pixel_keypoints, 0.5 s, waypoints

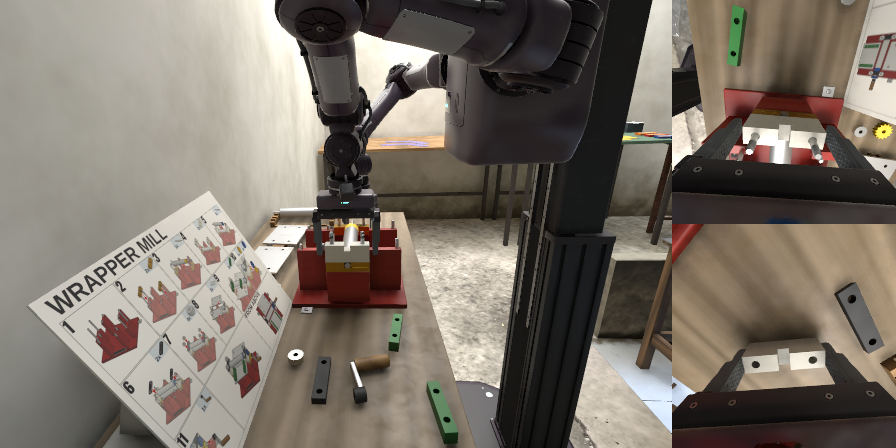R 74 19 1154, 4 94 35, -78 -19 60, 92. L 24 51 758, 4 94 35, -100 1 9, 105. Base. Camera 440, -4 -94 -34

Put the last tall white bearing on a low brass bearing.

R520426456535488463507480452 L507411471479499474540498472 B500500500
